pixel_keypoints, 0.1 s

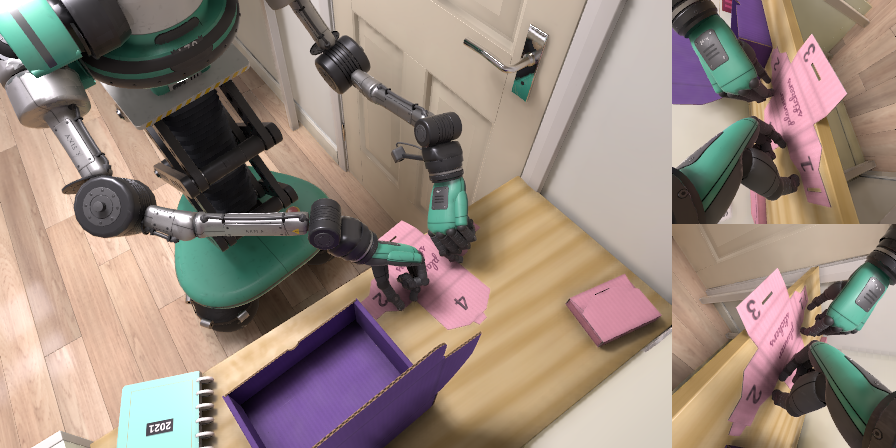R 126 131 836, 31 90 29, 84 -40 35, 6, tips 15 30 124, 16 59 124, 6 44 74, -10 40 66, -21 39 60. L 239 37 884, 62 59 51, 45 -81 38, 28, tips 15 -17 124, 16 -77 125, 6 -44 75, -10 -41 66, -22 -39 59. Base. Camera 792, -9 -55 -83

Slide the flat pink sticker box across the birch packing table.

R551524506562620505575608507t500500500i499508502m500500500r500500499l500500500 L594473505631512507621548505i501499500m500500500r500500500l500500500
